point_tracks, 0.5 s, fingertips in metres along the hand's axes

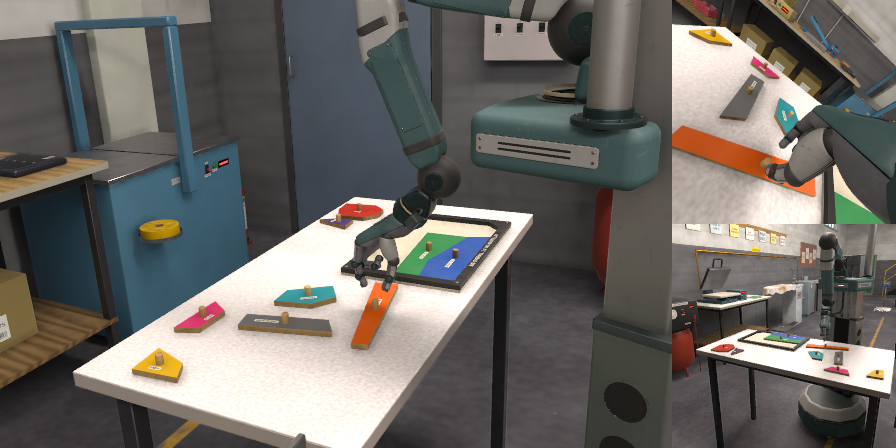R 72 109 1247, 0 97 23, -86 -12 49, 18, tips 16 24 124, 15 70 125, 6 43 74. Base. Camera 1369, -5 -95 -32
0: (374.8, 218.9, 1.219)
1: (382.7, 283.0, 1.238)
2: (364.8, 279.7, 1.257)
3 thumb: (0.016, 0.024, 0.124)
4 index: (0.015, 0.070, 0.125)
5 middle: (0.006, 0.043, 0.074)
base: (0.000, 0.000, 0.000)

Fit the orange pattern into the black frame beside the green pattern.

0: (375.0, 228.6, 1.225)
1: (381.0, 291.9, 1.246)
2: (367.0, 289.2, 1.261)
3 thumb: (0.015, 0.029, 0.124)
4 index: (0.015, 0.065, 0.125)
5 middle: (0.006, 0.044, 0.074)
